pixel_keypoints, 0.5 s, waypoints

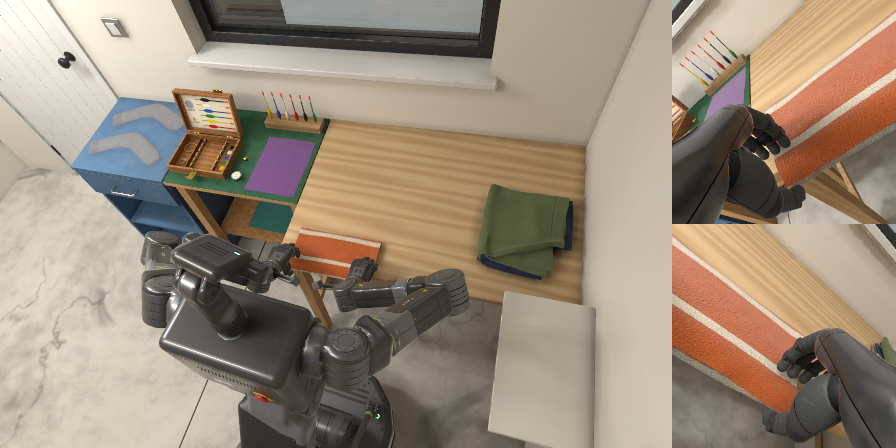R 82 172 1521, 21 35 91, 24 -92 30, 46, tips 15 16 124, 21 77 125, 4 77 125, -13 78 122, -28 80 109. L -144 134 1586, 21 35 91, -25 92 -30, 46, tips 15 -17 124, 21 -77 125, 4 -77 125, -12 -78 122, -28 -80 109. Base. Camera 1401, -15 -53 -83

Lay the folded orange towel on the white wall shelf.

R518562500522589501526565499t500500500i500500500m500500500r500500500l500499500 L446542500454569501460546499t500500500i500500500m500500500r500500500l500500500 B477500500
